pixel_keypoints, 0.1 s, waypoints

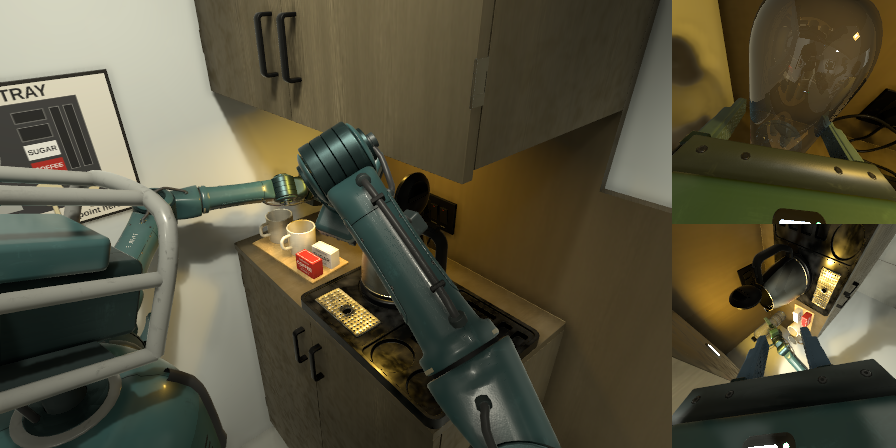R 35 -16 598, 16 20 97, -36 92 -13, 45. L 14 -102 1189, 69 -7 72, 69 33 -64, 100. Base. Camera 629, -5 -87 -49

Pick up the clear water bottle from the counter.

R512447499 L474446501 B500500500
